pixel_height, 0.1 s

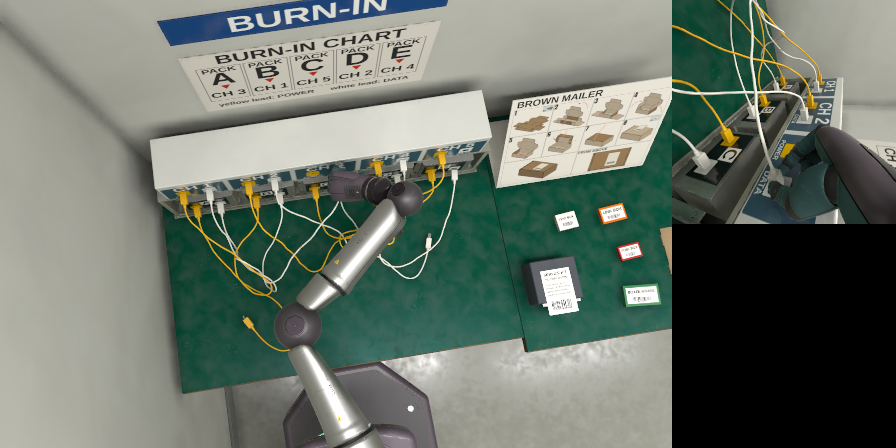R 18 1377 382, -14 75 65, -97 4 -25, 1, tips 19 37 123, 16 60 125, 7 45 63, -10 43 56, -22 42 51. Base. Camera 1581, 0 98 19, 100 0 0

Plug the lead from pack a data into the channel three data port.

R340173203501501500499t500528486i505469485m500500500r500500500l500500500 B500500500
